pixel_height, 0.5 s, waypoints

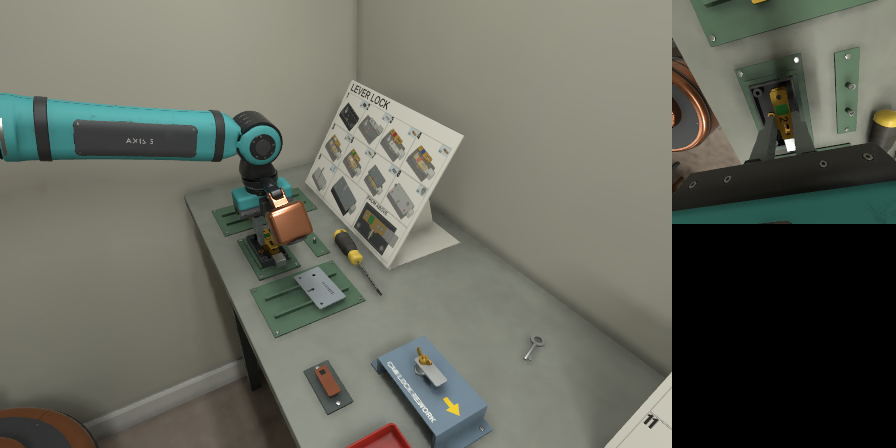R -156 527 718, 0 100 0, 88 0 47, 22. Camera 574, -1 57 82, 100 2 0

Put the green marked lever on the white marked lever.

R268238039500500500478
